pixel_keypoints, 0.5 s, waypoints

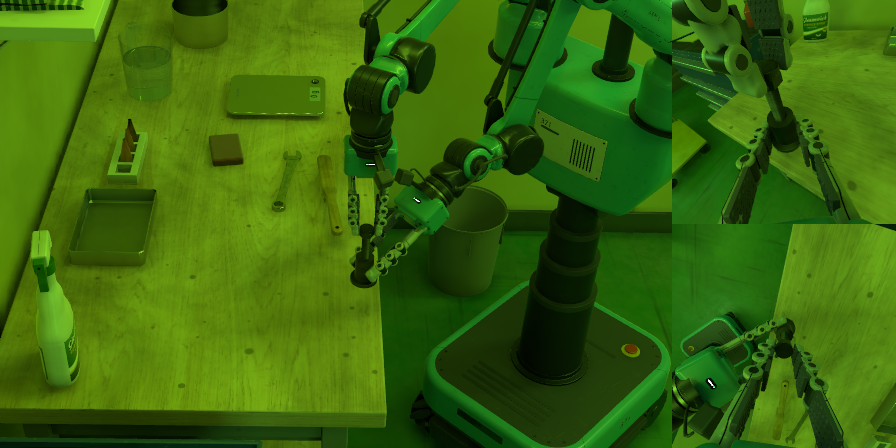R 52 -2 1795, -2 79 61, -100 0 -3, 24. L 55 69 1855, -69 71 -13, -63 -49 61, 30. Camera 1275, 2 -79 -61

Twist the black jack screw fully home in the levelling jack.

R533408500541500497519493503 L578483500524548498538566501
